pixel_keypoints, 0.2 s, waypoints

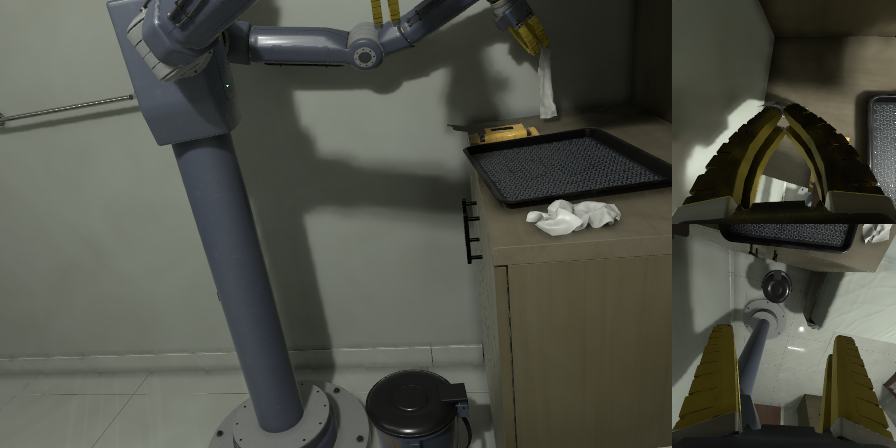R 96 -368 915, 18 91 38, -8 39 -92, 110. L 521 -450 1258, 69 58 42, 9 51 -85, 0. Camera 1252, -18 -91 -37

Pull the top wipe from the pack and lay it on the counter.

L676184500703239497698236503
